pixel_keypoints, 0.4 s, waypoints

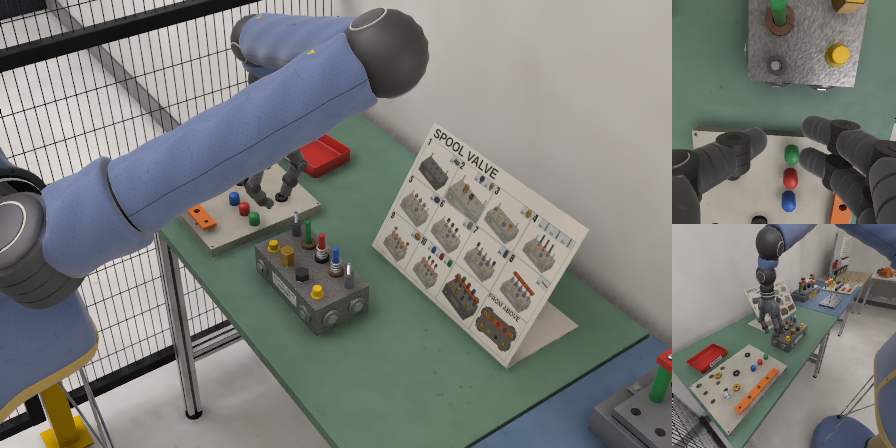R -126 -67 1748, 0 77 64, -83 36 -43, 28, tips 0 -26 177, 15 24 178, -15 24 178. Base. Camera 1174, 0 -78 -63

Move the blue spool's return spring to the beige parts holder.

R486423430495492432478503433t500501500i500500500m500500500 B500500500
